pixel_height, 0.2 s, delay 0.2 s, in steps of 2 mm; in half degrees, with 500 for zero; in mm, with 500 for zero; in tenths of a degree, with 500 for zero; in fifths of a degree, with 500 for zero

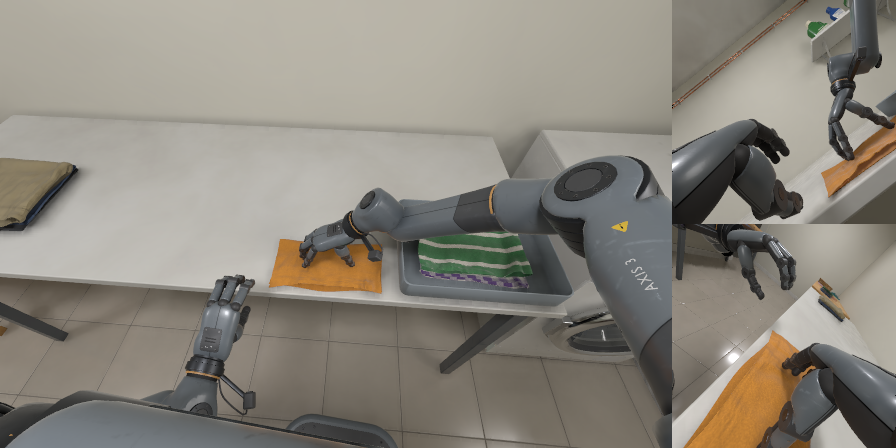R -21 643 389, -2 100 1, -100 -2 7, 96, tips 17 -13 122, 29 104 124, 6 107 125, -18 107 121. L -193 589 265, 11 55 83, -9 83 -54, 52, tips 16 -13 124, 27 -81 125, 6 -81 125, -16 -81 121. Base. Head 9 52. Camera 1466, 0 78 62, 100 0 0

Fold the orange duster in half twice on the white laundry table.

R327261410500500500500t500500500i500501500m500499500r500500500 L245297439500500500501t500500500i500500500m500500500r500500500 B500500500
